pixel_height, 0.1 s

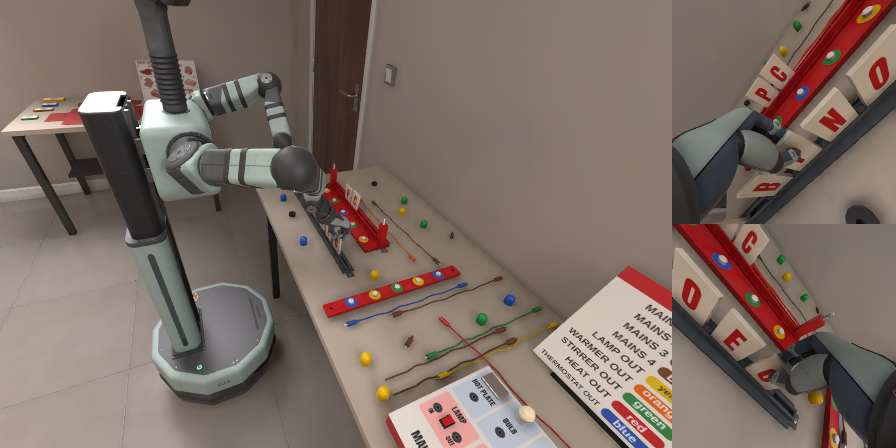R 50 650 792, 0 100 0, 91 0 40, 2, tips 13 32 104, 20 46 105, 5 46 105, -8 34 54. L -49 654 1032, 1 100 1, -91 1 -41, 2, tips 13 -30 104, 19 -44 105, 5 -44 105, -9 -34 54. Base. Camera 714, 4 60 80, 100 -7 0

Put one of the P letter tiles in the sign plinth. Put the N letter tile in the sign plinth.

R337235074500500500498t502514495i499493498m500494497r500500498 L312196070500500500498t501486496i499507497m499507497r500500498 B500500500
